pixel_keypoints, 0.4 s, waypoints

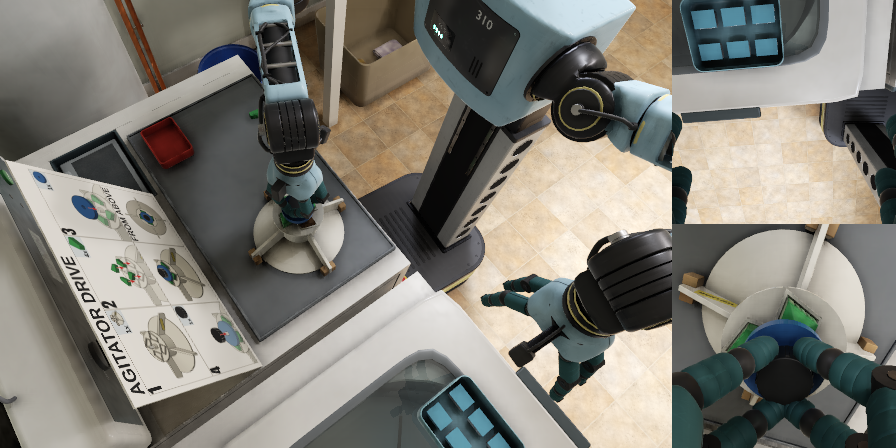R -69 -37 841, -4 43 90, 84 50 -20, 7, tips 20 -11 130, 19 13 130, -19 4 129, -19 -5 129. L 245 140 592, -4 42 90, -51 -79 34, 112, tips 19 66 131, 19 -66 131, -19 -66 131, -19 66 131. Base. Camera 882, 4 -43 -90

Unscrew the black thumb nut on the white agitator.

R460409499457468493467462505t499511495i501482492m501488494r501513493 L746628500662600500732737500 B500500500
